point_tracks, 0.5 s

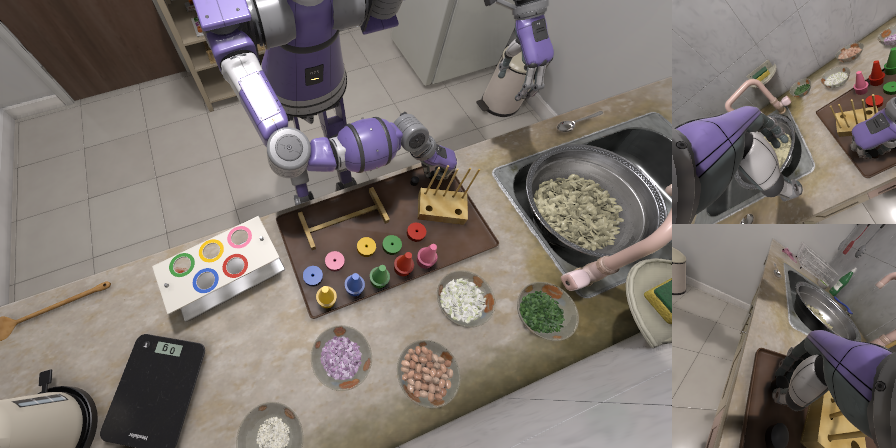R 283 -145 990, 2 44 90, 100 -2 -1, 15, tips 15 32 124, 23 62 125, 6 61 125, -10 40 60. L 414 -329 806, 2 44 90, -40 -82 40, 60, tips 15 -9 124, 24 -85 126, 6 -85 125, -10 -40 66. Base. Camera 855, -2 -44 -90
0: (444.1, 145.9, 0.882)
1: (427.1, 172.7, 0.990)
2: (439.2, 172.4, 0.990)
3: (0.015, 0.032, 0.124)
4: (0.023, 0.062, 0.125)
5: (0.006, 0.061, 0.125)
6: (-0.010, 0.040, 0.060)
10: (537.8, 35.1, 0.698)
11: (501.3, 71.5, 0.823)
12: (522.2, 94.0, 0.790)
13: (0.015, -0.009, 0.124)
14: (0.024, -0.085, 0.126)
15: (0.006, -0.085, 0.125)
16: (-0.010, -0.040, 0.066)
base: (0.000, 0.000, 0.000)

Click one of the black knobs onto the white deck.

0: (452.1, 128.4, 0.819)
1: (435.3, 158.2, 0.928)
2: (442.9, 158.3, 0.928)
3: (0.017, 0.052, 0.117)
4: (0.022, 0.051, 0.122)
5: (0.006, 0.052, 0.121)
6: (-0.010, 0.042, 0.057)
10: (537.8, 35.0, 0.698)
11: (501.2, 71.5, 0.823)
12: (522.2, 94.0, 0.790)
14: (0.024, -0.084, 0.126)
15: (0.007, -0.085, 0.126)
